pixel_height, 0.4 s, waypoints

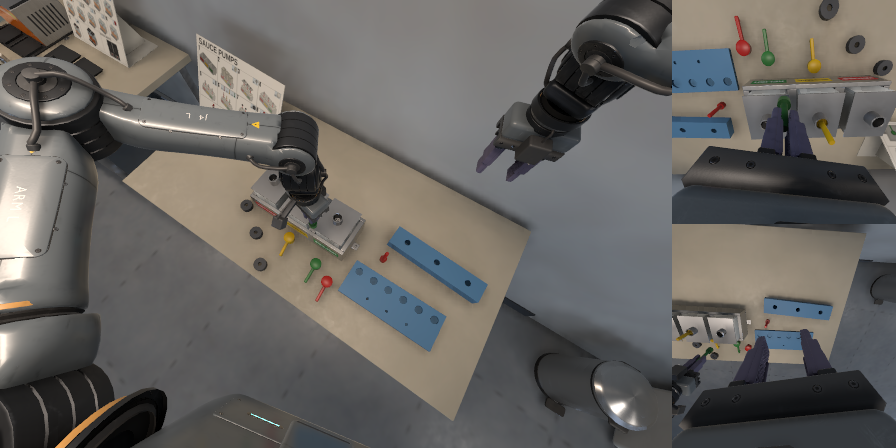R 303 409 273, 0 100 1, 94 0 -34, 46. L -65 619 266, 0 100 0, -69 0 72, 10. Base. Head 19 69. Camera 868, 0 93 36, 100 0 0

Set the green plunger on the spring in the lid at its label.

R497167459 L333203262500546500496 B500500500 E500499
